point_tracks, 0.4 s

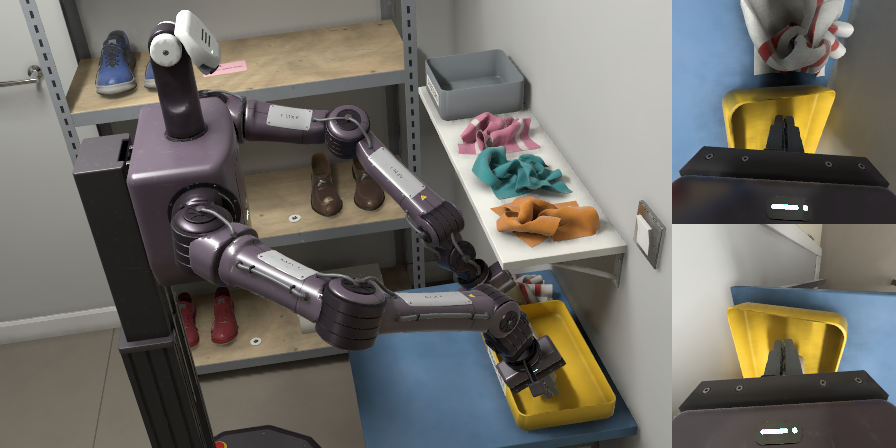R 407 316 1501, 52 61 60, -82 54 16, 4. L 377 195 1685, 65 64 42, 75 -60 -26, 4. Base. Camera 1207, -9 -82 -57
0: (524.7, 356.9, 1.429)
1: (553.6, 385.5, 1.499)
2: (542.8, 391.9, 1.503)
10: (478.6, 280.0, 1.635)
11: (515.3, 310.7, 1.682)
12: (506.3, 317.1, 1.688)
base: (0.000, 0.000, 0.000)

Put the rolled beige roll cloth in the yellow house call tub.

0: (527.0, 364.9, 1.442)
1: (555.6, 393.0, 1.512)
2: (544.8, 399.3, 1.516)
10: (481.3, 287.8, 1.647)
11: (517.8, 318.0, 1.694)
12: (508.7, 324.3, 1.700)
